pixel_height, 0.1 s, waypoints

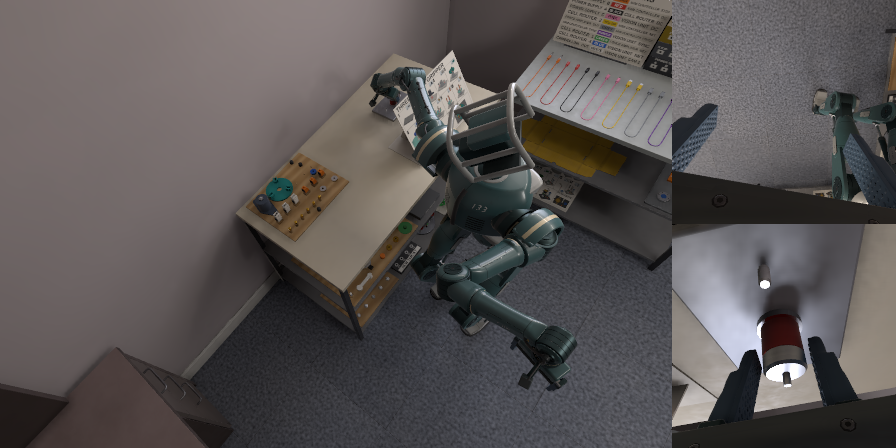R 48 1493 1562, 29 87 40, -80 -1 60, 42. L 321 1170 233, 0 100 0, -54 0 84, 110. Base. Camera 1548, -13 85 50, 99 15 0

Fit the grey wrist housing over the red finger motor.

R391095074499500500500 L532365379 B500500500
